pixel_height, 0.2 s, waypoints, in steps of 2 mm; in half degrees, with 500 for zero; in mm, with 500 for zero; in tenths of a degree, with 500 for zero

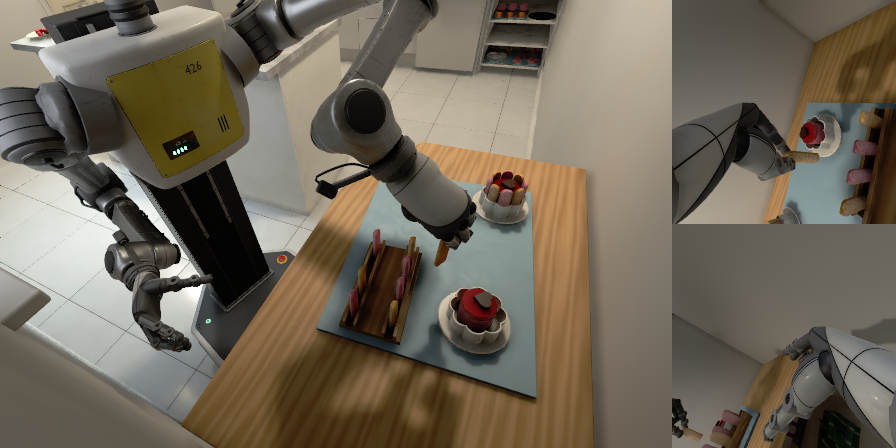R -310 515 310, 99 -4 -12, -11 6 -99, 104, tips 9 -10 133, 25 112 135, 7 113 135, -11 113 131. L 131 395 338, 36 88 30, -61 -2 79, 0, tips 17 -40 135, 17 -62 136, 7 -47 74, -11 -44 66. Base. Camera 1420, -7 72 69, 100 9 0

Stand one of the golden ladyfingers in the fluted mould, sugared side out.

R191305453500500500500 L466256495499522499500t501495499i501505499m500500500r500500500 B500500500
